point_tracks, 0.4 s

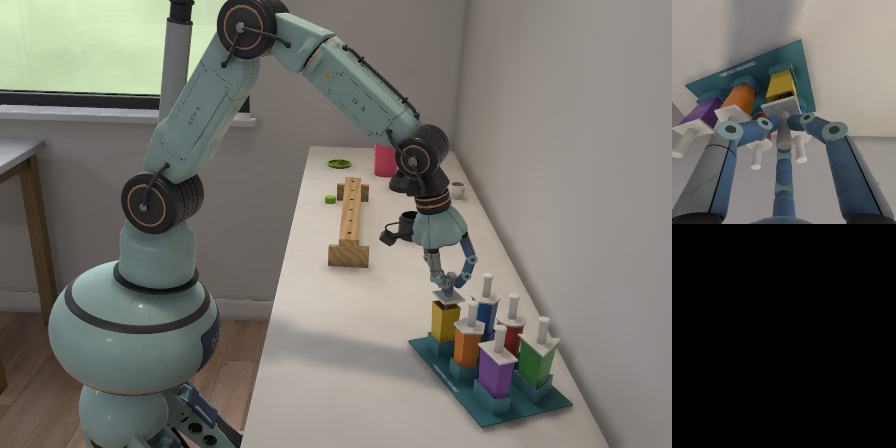R 204 105 1150, 25 89 38, 47 -45 76, 10, tips 0 -13 145, 11 6 145, -11 6 145. Base. Camera 673, 3 -93 -38
0: (436.6, 222.0, 1.105)
1: (446.4, 286.4, 1.139)
2: (452.0, 277.6, 1.161)
3: (0.000, -0.013, 0.145)
4: (0.011, 0.006, 0.145)
5: (-0.011, 0.006, 0.145)
base: (0.000, 0.000, 0.000)

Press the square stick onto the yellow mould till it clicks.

0: (434.9, 231.7, 1.112)
1: (445.9, 293.9, 1.150)
2: (449.6, 288.0, 1.165)
3: (0.000, 0.001, 0.137)
4: (-0.006, -0.006, 0.133)
5: (0.003, -0.002, 0.137)
